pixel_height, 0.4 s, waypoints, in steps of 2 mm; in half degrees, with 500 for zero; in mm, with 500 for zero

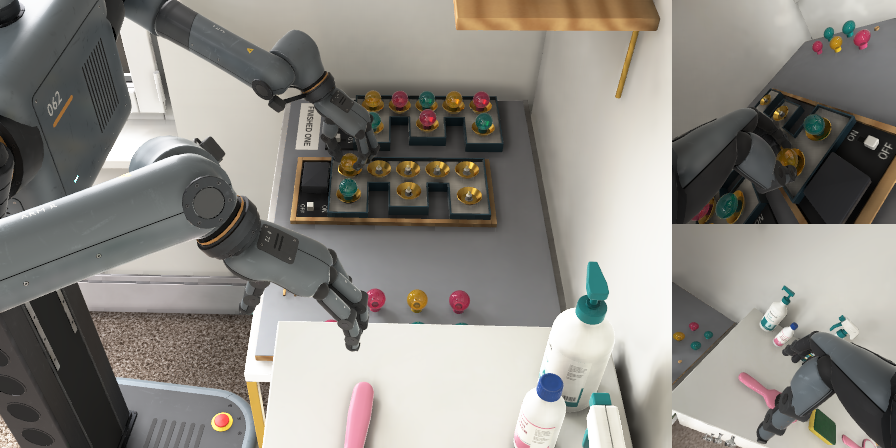R -56 688 539, -1 100 -1, 99 1 -15, 96, tips 17 -13 122, 29 106 123, 6 107 125, -18 107 121. L -4 1005 1144, 1 100 0, -92 1 39, 23, tips 16 -28 123, 25 -67 124, 6 -67 124, -14 -42 57. Camera 1850, -2 72 70, 100 3 0

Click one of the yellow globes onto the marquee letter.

R303309581500500500500t500500500i500500500m500500500r500500500 L349158422500500500485t503479494i499510497m500509496r500500500
